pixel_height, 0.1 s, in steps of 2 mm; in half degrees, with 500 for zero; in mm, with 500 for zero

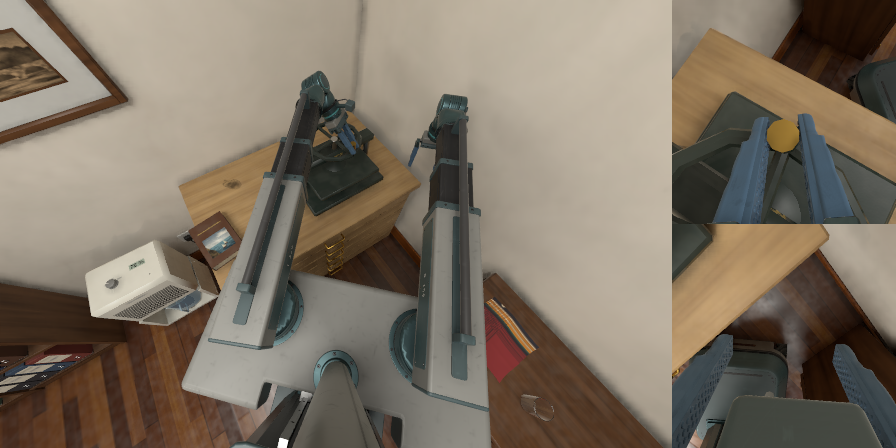R 323 680 583, 0 100 0, 98 0 -21, 80. L 65 637 625, 53 82 -22, -38 0 -92, 21. Camera 1607, 0 90 44, 100 0 0

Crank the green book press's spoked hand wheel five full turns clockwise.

R422164464500500500500 L339152485500500500495
